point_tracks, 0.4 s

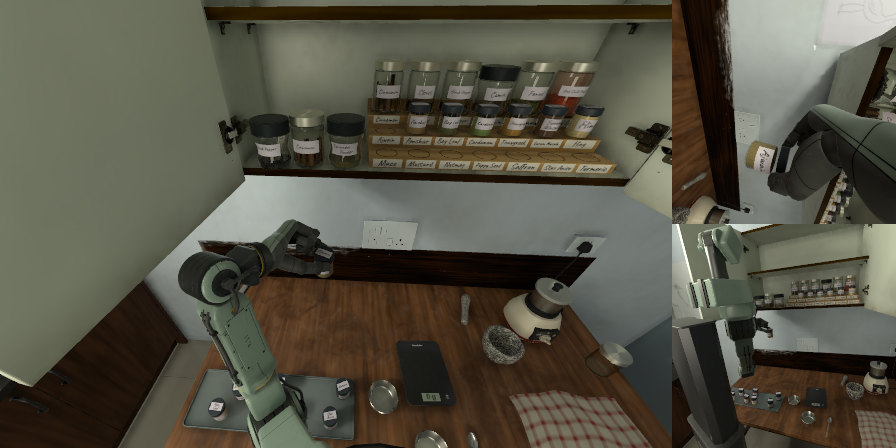R -32 75 587, 84 27 47, -18 -68 71, 25, tips 21 26 149, 20 86 150, 8 54 76, -13 52 68. Base. Head 24 38. Camera 1004, 0 -79 -62
0: (273.0, 242.5, 0.530)
1: (322.7, 261.9, 0.571)
2: (320.0, 247.4, 0.603)
3: (0.021, 0.026, 0.149)
4: (0.020, 0.086, 0.150)
5: (0.008, 0.054, 0.076)
6: (-0.013, 0.052, 0.068)
base: (0.000, 0.000, 0.000)
head: (0.415, 0.664)

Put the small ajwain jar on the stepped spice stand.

0: (289.5, 203.2, 0.488)
1: (341.7, 224.9, 0.532)
2: (339.3, 215.7, 0.553)
3: (0.022, 0.049, 0.143)
4: (0.023, 0.062, 0.144)
